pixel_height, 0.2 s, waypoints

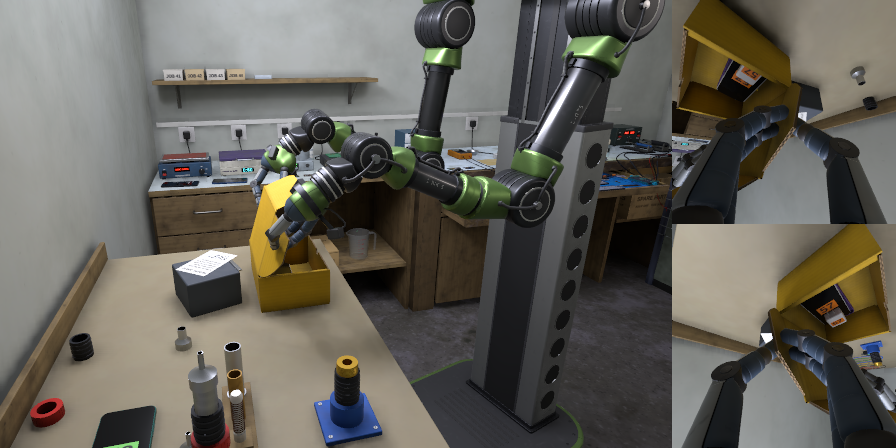R -176 323 1053, -29 79 -55, 92 7 -39, 0, tips 0 -8 145, 12 4 145, -12 12 146. L -108 323 793, -53 79 33, -60 -7 -79, 0, tips 0 9 144, 12 -3 144, -12 -12 145. Base. Camera 485, 0 34 94, 100 0 0

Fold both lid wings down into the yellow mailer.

R266202162498519501500t500511495i500495497m500490497 L280239162503481502500t500492497i500506497m500505499 B500500500
